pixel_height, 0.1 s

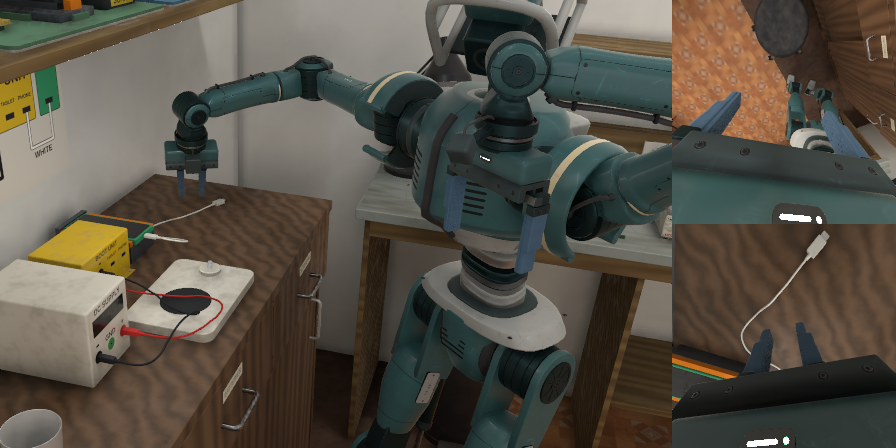R -291 624 1460, -7 97 25, 96 0 27, 32. L 199 363 744, 0 100 0, -55 0 84, 110. Base. Camera 713, 2 43 90, 100 -6 0

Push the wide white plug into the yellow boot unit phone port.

R196186088500518499500
